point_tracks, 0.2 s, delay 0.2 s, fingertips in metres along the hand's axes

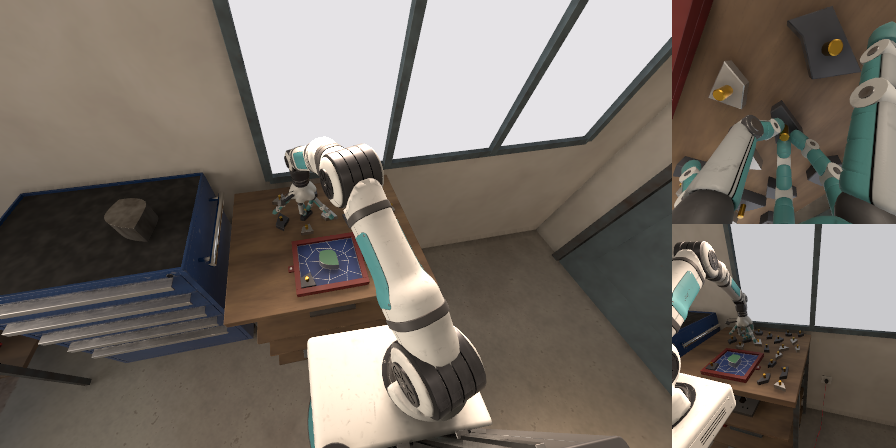R -126 -57 1017, 0 62 79, 11 -78 61, 13, tips 0 -13 147, 113 -37 129, 9 12 147, -9 12 147, -113 -36 129. Base. Camera 804, 0 -62 -79
0: (301.0, 187.3, 0.922)
1: (303.4, 211.9, 1.006)
2: (304.9, 205.9, 1.027)
3 thumb: (0.000, -0.013, 0.147)
4 index: (0.113, -0.037, 0.129)
5 middle: (0.009, 0.012, 0.147)
6 ring: (-0.009, 0.012, 0.147)
7 little: (-0.113, -0.036, 0.129)
base: (0.000, 0.000, 0.000)

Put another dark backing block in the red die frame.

0: (301.0, 187.3, 0.922)
1: (303.7, 210.7, 1.010)
2: (304.6, 207.1, 1.023)
3 thumb: (0.000, -0.007, 0.144)
4 index: (0.113, -0.036, 0.129)
5 middle: (0.005, 0.008, 0.145)
6 ring: (-0.005, 0.007, 0.145)
7 little: (-0.112, -0.036, 0.130)
